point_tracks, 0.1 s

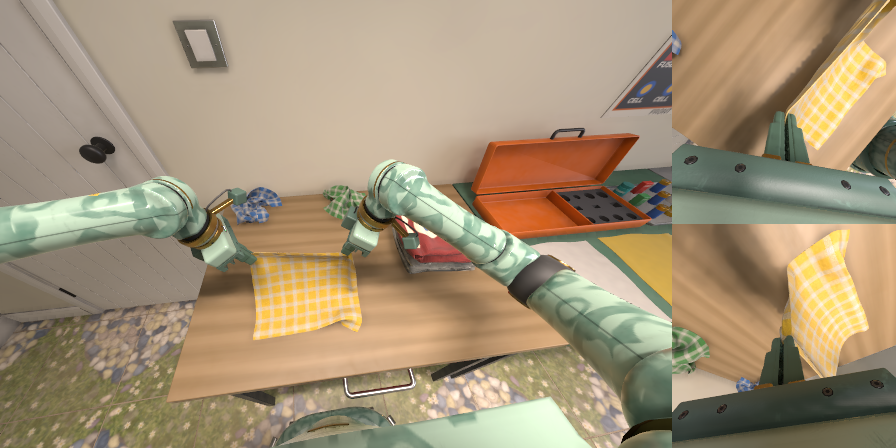R 27 56 519, -34 56 76, -29 71 -65, 2. L -194 74 500, 29 48 83, 55 62 -55, 2. Base. Head -8 48. Camera 1349, 0 -67 -74
0: (370.5, 217.5, 0.428)
1: (347.8, 243.6, 0.526)
2: (345.3, 251.0, 0.512)
10: (207.1, 232.5, 0.400)
11: (249.9, 259.9, 0.494)
12: (246.5, 252.9, 0.506)
base: (0.000, 0.000, 0.000)
head: (-0.139, 0.837)

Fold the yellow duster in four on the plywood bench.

0: (367.9, 216.1, 0.453)
1: (346.3, 241.1, 0.551)
2: (344.1, 247.4, 0.538)
10: (211.5, 230.3, 0.425)
11: (252.5, 256.5, 0.518)
12: (248.7, 249.1, 0.532)
